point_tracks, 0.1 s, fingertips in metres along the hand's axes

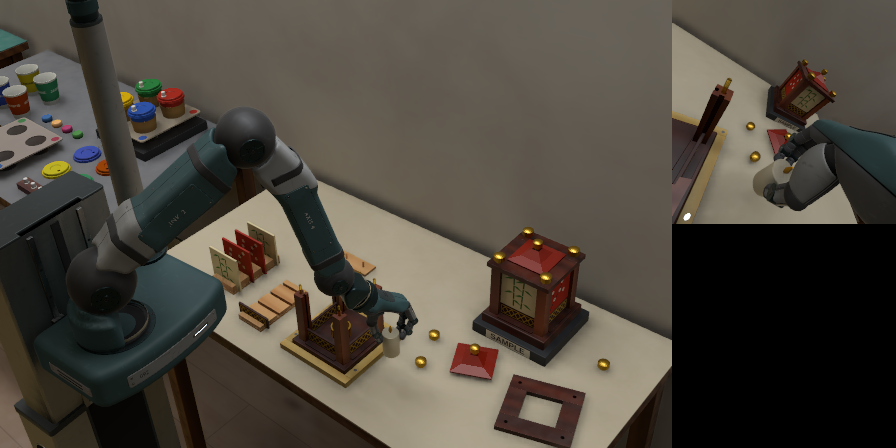R 113 227 1756, 7 81 59, 94 -26 24, 30, tips 15 23 124, 24 67 126, 6 68 125. Base. Camera 1361, -7 -81 -59
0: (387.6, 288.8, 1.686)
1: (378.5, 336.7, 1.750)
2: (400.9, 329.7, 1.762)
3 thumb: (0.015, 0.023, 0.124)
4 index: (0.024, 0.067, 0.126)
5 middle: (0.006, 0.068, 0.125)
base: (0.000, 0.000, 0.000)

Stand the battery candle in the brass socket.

0: (369.2, 268.6, 1.709)
1: (364.1, 316.2, 1.774)
2: (379.0, 310.5, 1.785)
3 thumb: (0.015, 0.028, 0.123)
4 index: (0.024, 0.064, 0.125)
5 middle: (0.006, 0.064, 0.124)
base: (0.000, 0.000, 0.001)
